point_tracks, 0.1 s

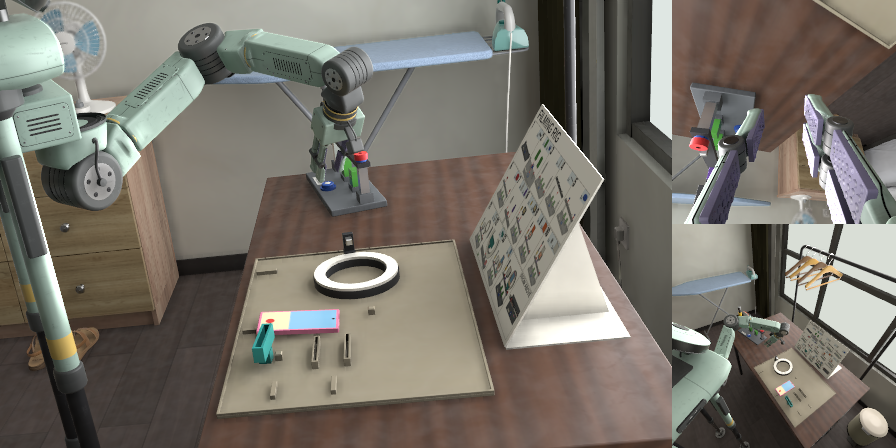R -14 -115 1727, -14 62 77, -89 26 -37, 35. Base. Camera 1497, -11 -92 -38
0: (336.4, 121.3, 1.635)
1: (340.3, 161.4, 1.737)
2: (315.5, 168.0, 1.717)
base: (0.000, 0.000, 0.000)

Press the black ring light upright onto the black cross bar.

0: (339.9, 141.2, 1.600)
1: (347.8, 177.7, 1.705)
2: (321.2, 183.5, 1.692)
